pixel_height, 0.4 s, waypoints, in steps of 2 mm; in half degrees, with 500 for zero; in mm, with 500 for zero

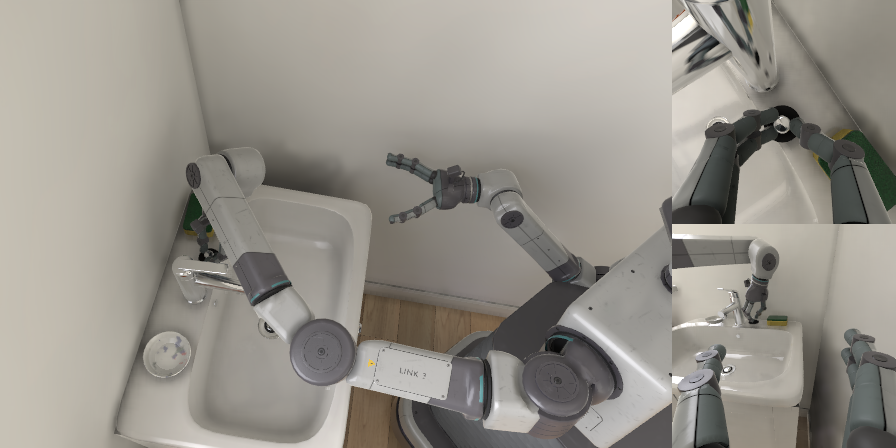R 217 947 603, -100 7 1, 1 -5 100, 126, tips 0 -75 146, 12 74 147, -12 74 147. L -178 1027 470, -32 89 -32, -72 0 69, 12, tips 0 15 145, 12 -14 146, -12 -14 146. Camera 1913, 8 88 47, 100 -9 0

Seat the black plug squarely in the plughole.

R393188483500500500500 L243256434500535500488t500488495i500508497m500508497
